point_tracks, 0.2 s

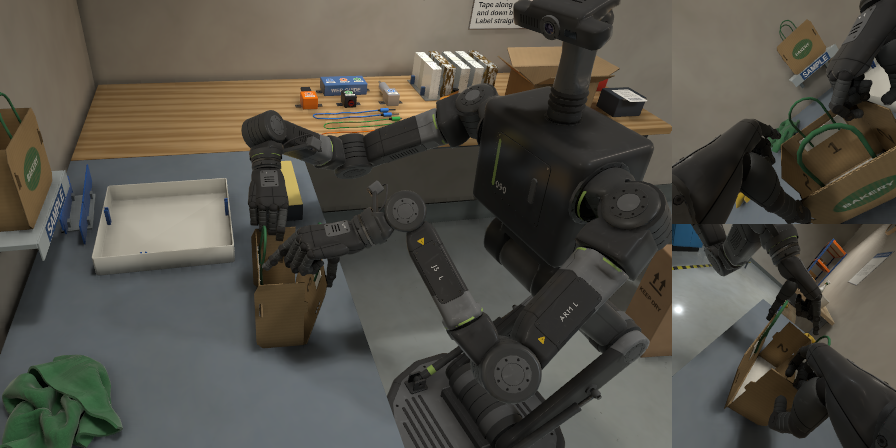R -118 26 1094, -2 92 39, 18 39 -90, 17, tips 17 24 106, 17 70 108, 7 43 74, -10 40 66, -22 39 60. L -67 88 959, -46 76 45, 87 30 38, 74, tips 16 15 122, 15 -106 124, 6 -44 74, -10 -40 66, -22 -39 59. Base. Camera 799, 5 -81 -58
0: (275.5, 179.9, 1.047)
1: (276.0, 232.3, 1.111)
2: (277.6, 239.9, 1.077)
3: (0.017, 0.024, 0.106)
4: (0.017, 0.070, 0.108)
5: (0.007, 0.043, 0.074)
6: (-0.010, 0.040, 0.066)
7: (-0.022, 0.039, 0.060)
10: (327.9, 220.9, 0.904)
11: (320.7, 279.3, 0.977)
12: (273.1, 265.5, 0.941)
13: (0.016, 0.015, 0.122)
14: (0.015, -0.106, 0.124)
15: (0.006, -0.044, 0.074)
16: (-0.010, -0.040, 0.066)
17: (-0.022, -0.039, 0.059)
base: (0.000, 0.000, 0.000)

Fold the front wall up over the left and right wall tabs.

0: (275.1, 183.7, 1.050)
1: (276.2, 235.5, 1.115)
2: (277.8, 243.3, 1.082)
4: (0.017, 0.070, 0.107)
5: (0.006, 0.045, 0.079)
6: (-0.011, 0.040, 0.066)
7: (-0.021, 0.039, 0.059)
10: (322.5, 220.4, 0.902)
11: (316.7, 278.7, 0.975)
12: (269.2, 265.8, 0.940)
13: (0.017, 0.012, 0.122)
14: (0.015, -0.105, 0.124)
15: (0.006, -0.043, 0.075)
16: (-0.010, -0.041, 0.067)
